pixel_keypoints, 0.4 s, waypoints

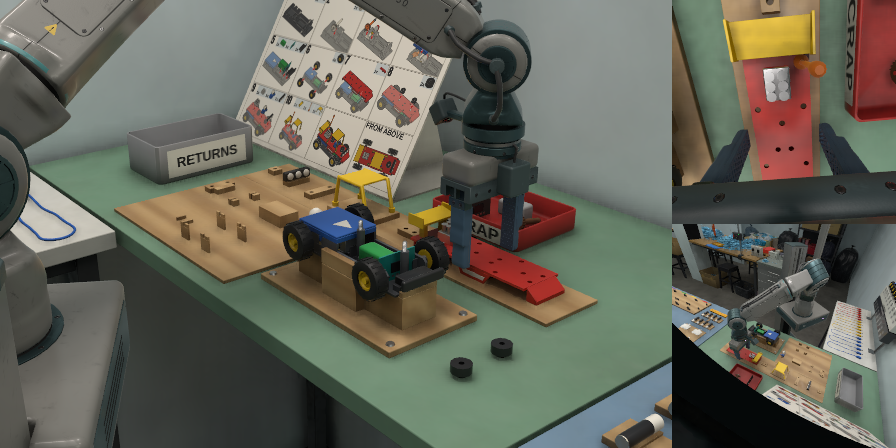R 174 27 1083, 1 92 39, 78 -24 57, 70. Base. Camera 476, -1 -92 -39

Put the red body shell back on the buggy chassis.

R653404505632557516662540495 B500500500
